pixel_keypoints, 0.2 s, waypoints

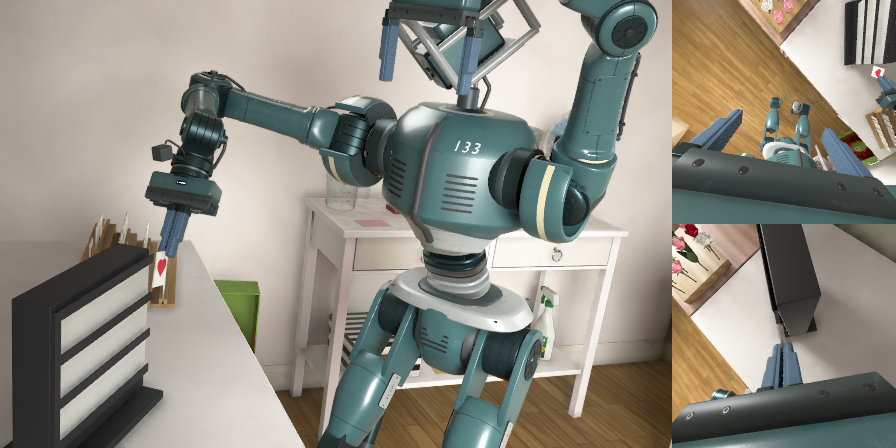R -271 41 1217, -22 94 -27, -97 -17 20, 2. L 118 -194 1011, -11 95 28, -79 -26 56, 110. Base. Camera 637, 11 -95 -28

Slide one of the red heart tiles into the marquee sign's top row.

R350435495336539495326536494 L600146500 B500500500
